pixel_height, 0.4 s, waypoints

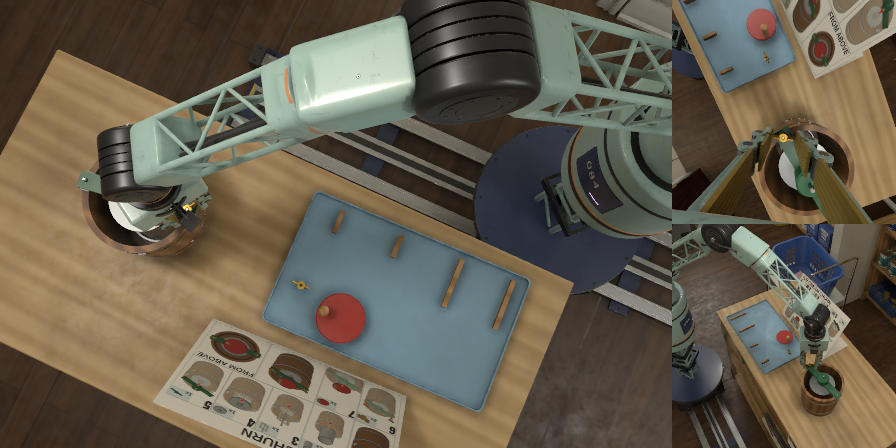R -256 1270 210, 0 100 0, -82 0 -57, 44. Base. Camera 1506, 1 99 14, 100 -1 0

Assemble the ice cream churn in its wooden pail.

R183207236500425500500 B500500500
